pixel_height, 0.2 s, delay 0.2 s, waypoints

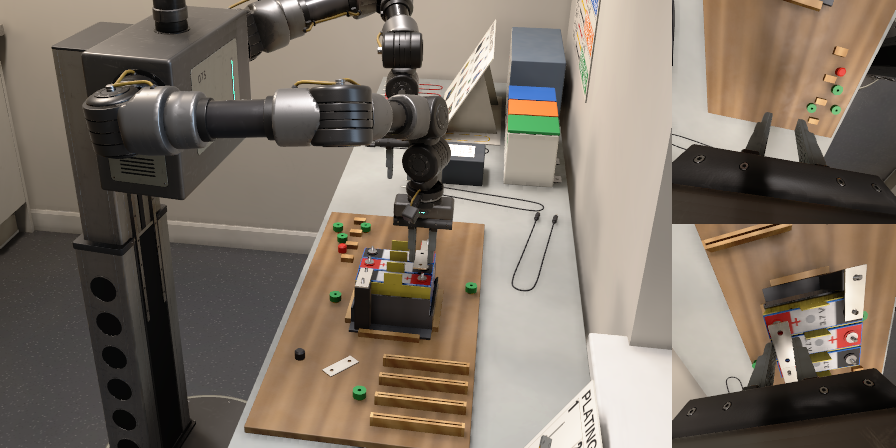R 161 849 1438, 0 100 0, -99 -1 17, 24. L 139 824 1762, 0 100 0, -98 0 18, 33. Base. Camera 1009, 0 48 88, 100 1 0

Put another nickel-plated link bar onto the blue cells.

R423257154500501499476 L399172186500500501501 B500500500
